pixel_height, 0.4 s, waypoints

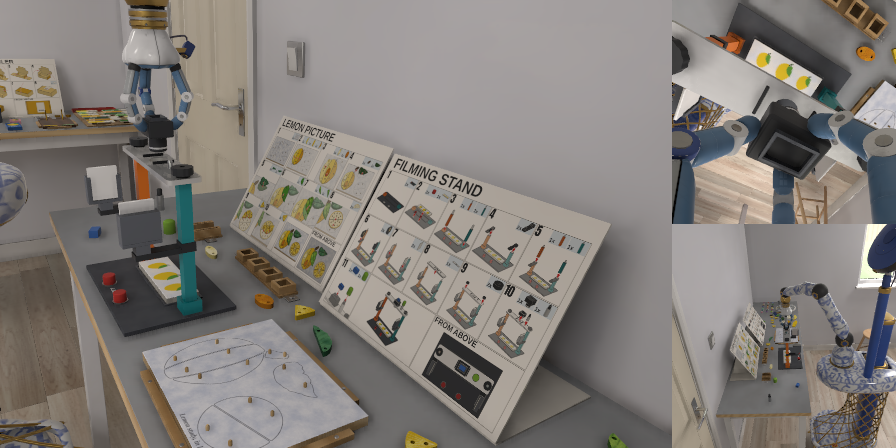R -301 164 960, 1 100 -1, 54 -1 -84, 42, tips 0 -28 146, 26 14 146, -26 14 146. Base. Camera 476, 1 33 94, 100 -4 0

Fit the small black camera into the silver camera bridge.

R155125303500498498485t500517493i474488487m526489488 B500500500
